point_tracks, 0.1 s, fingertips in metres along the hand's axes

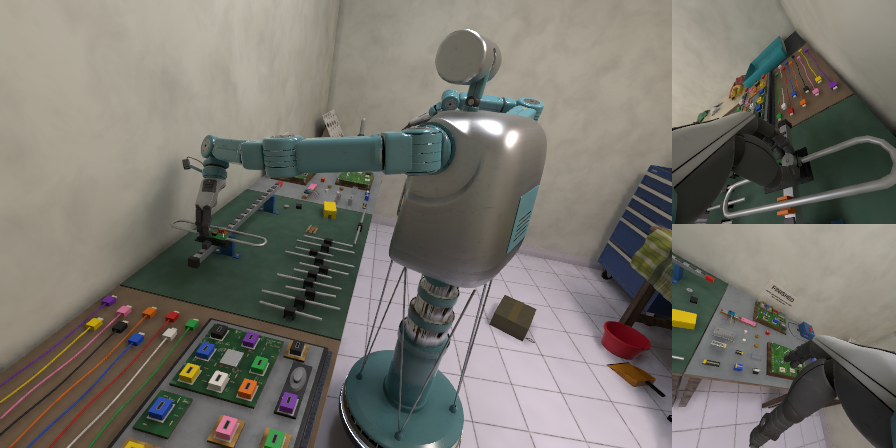R 328 -342 1471, -13 89 43, -74 -38 55, 96, tips 15 -12 123, 21 106 124, 4 106 125. L -359 11 959, -14 89 44, -14 -45 88, 20, tips 15 -33 125, 24 -64 126, 7 -72 125. Base. Camera 1376, 14 -89 -44
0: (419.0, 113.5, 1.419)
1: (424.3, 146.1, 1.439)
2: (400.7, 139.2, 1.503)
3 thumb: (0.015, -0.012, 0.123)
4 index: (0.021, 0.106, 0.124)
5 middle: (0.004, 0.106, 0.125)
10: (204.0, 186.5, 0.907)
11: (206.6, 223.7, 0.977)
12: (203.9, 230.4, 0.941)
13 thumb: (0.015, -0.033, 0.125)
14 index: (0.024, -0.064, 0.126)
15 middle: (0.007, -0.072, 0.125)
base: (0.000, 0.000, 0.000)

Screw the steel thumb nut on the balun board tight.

0: (419.1, 113.5, 1.418)
1: (424.3, 146.1, 1.438)
2: (400.7, 139.2, 1.502)
10: (204.0, 186.7, 0.906)
11: (206.0, 225.5, 0.968)
12: (204.6, 228.9, 0.950)
13 thumb: (0.017, -0.048, 0.118)
14 index: (0.022, -0.052, 0.122)
15 middle: (0.006, -0.062, 0.122)
